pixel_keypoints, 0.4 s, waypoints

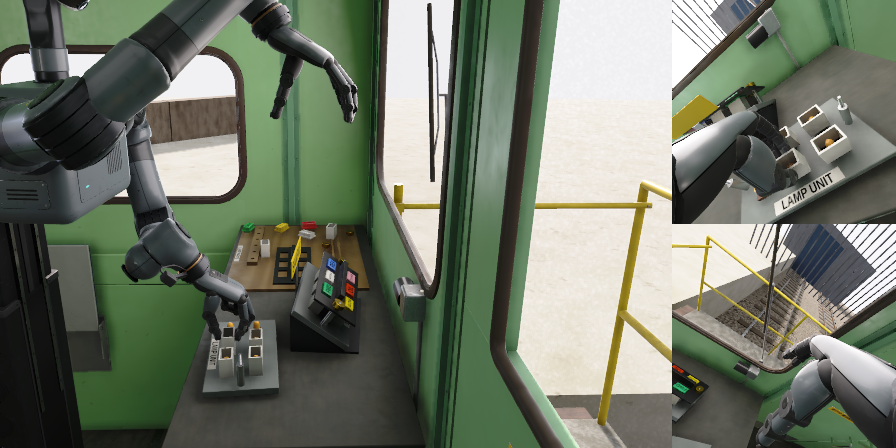R -38 -182 937, -1 95 31, 100 3 -5, 96, tips 17 -13 122, 29 106 123, 6 107 125, -18 107 121. L -217 219 1165, -1 95 30, -99 4 -16, 21, tips 17 -27 124, 25 -64 125, 6 -65 124, -14 -43 57. Base. Camera 639, 1 -95 -31

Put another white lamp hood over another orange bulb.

R475216500 L391584503386666504400664502t501484496i499509498m500507497r500500500 B500500500
